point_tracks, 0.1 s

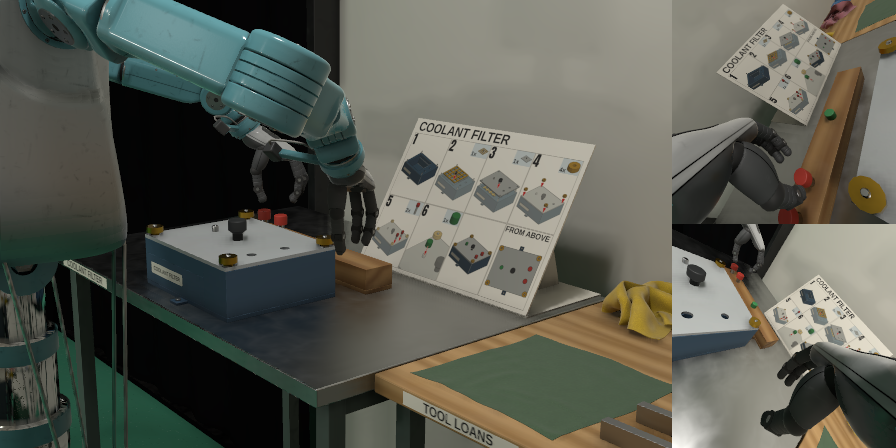R 22 24 1416, 0 97 24, 47 -21 86, 49, tips 16 15 124, 23 79 125, 6 79 125. L -113 -56 1845, 0 97 24, -99 2 -11, 44, tips 15 -17 124, 24 -77 125, 7 -77 125. Base. Camera 511, 0 -97 -24
0: (350.5, 159.9, 1.387)
1: (339.3, 244.7, 1.387)
2: (360.1, 234.2, 1.446)
3: (0.016, 0.015, 0.124)
4: (0.023, 0.079, 0.125)
5: (0.006, 0.079, 0.125)
10: (276.3, 132.9, 1.817)
11: (260.4, 194.6, 1.842)
12: (293.5, 194.0, 1.849)
13: (0.015, -0.017, 0.124)
14: (0.024, -0.077, 0.125)
15: (0.007, -0.077, 0.125)
base: (0.000, 0.000, 0.000)

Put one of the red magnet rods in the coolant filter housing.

0: (350.3, 159.7, 1.387)
1: (339.1, 244.5, 1.387)
2: (359.9, 234.0, 1.446)
3: (0.016, 0.016, 0.124)
10: (277.8, 136.3, 1.820)
11: (262.1, 197.9, 1.845)
12: (295.1, 197.0, 1.853)
13: (0.015, -0.018, 0.124)
15: (0.007, -0.076, 0.126)
